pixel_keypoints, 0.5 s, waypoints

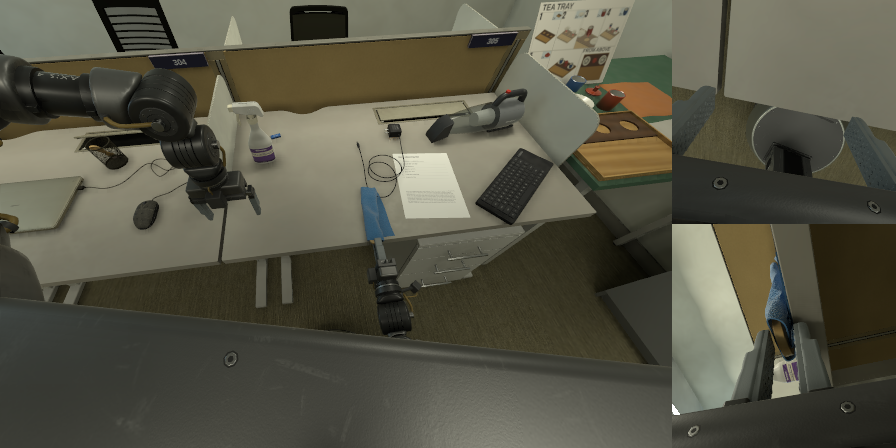R 123 60 707, -10 -83 55, 0 55 83, 18. L -261 -30 610, 0 52 85, 99 -12 7, 110. Base. Camera 645, 0 -52 -85

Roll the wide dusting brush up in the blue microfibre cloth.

R549589498541527503539533493 L377433500424477500370485500 B500500500
